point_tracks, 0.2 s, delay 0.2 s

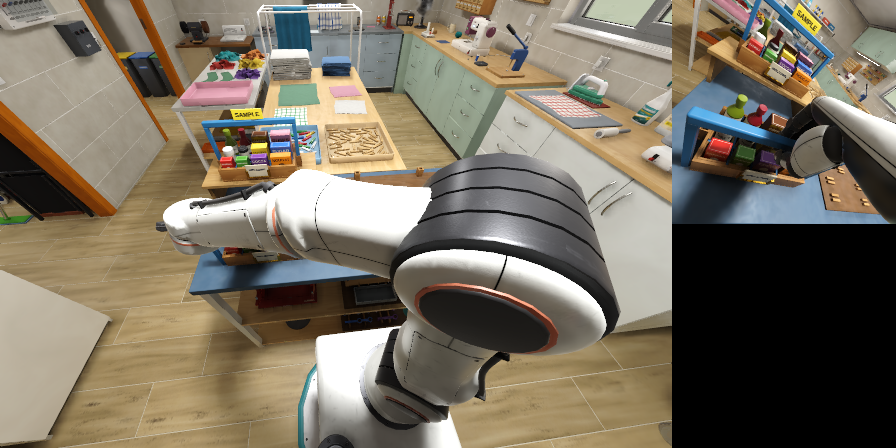R -235 24 677, 1 53 85, 16 -84 52, 0, tips 22 59 175, 33 76 178, 8 74 175, -14 61 79, -31 60 72. Base. Camera 686, 0 -65 -76
0: (243.1, 207.7, 0.576)
1: (256.3, 233.9, 0.672)
2: (258.5, 228.2, 0.683)
3: (0.022, 0.059, 0.175)
4: (0.033, 0.076, 0.178)
5: (0.008, 0.074, 0.175)
6: (-0.014, 0.061, 0.079)
7: (-0.031, 0.060, 0.072)
base: (0.000, 0.000, 0.000)

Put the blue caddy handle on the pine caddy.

0: (244.6, 205.2, 0.578)
1: (256.3, 237.1, 0.663)
2: (258.7, 224.5, 0.689)
3: (0.021, 0.043, 0.176)
4: (0.033, 0.090, 0.178)
5: (0.009, 0.089, 0.177)
6: (-0.014, 0.057, 0.090)
7: (-0.031, 0.057, 0.080)
